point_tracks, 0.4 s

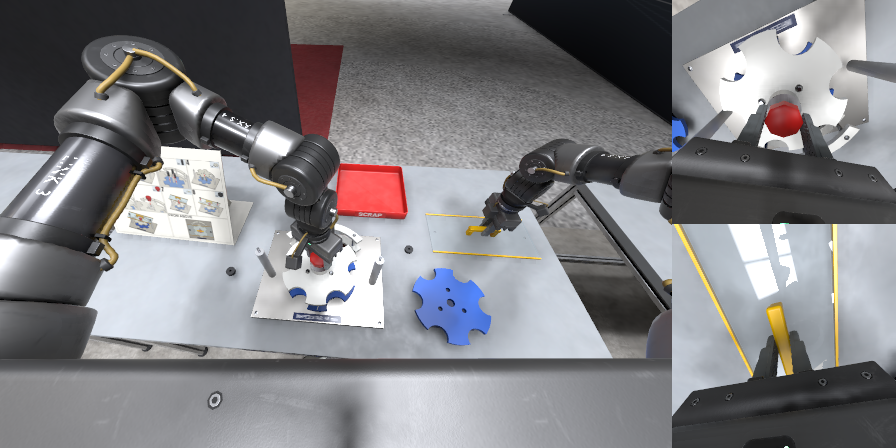R 493 19 743, 0 58 81, -8 81 -58, 18. L -42 87 565, 0 58 81, -78 -50 36, 46. Base. Head 0 54. Camera 639, 0 -58 -81
0: (506.1, 205.2, 0.646)
1: (481.8, 224.0, 0.754)
2: (485.3, 233.4, 0.732)
10: (314.6, 230.9, 0.468)
11: (308.4, 250.1, 0.577)
12: (328.3, 264.8, 0.553)
base: (0.000, 0.000, 0.000)
head: (-0.001, 0.948)

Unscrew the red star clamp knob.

0: (506.0, 205.2, 0.646)
1: (482.6, 226.2, 0.749)
2: (484.5, 231.2, 0.738)
10: (314.7, 230.8, 0.468)
11: (306.7, 249.1, 0.579)
12: (330.4, 265.7, 0.552)
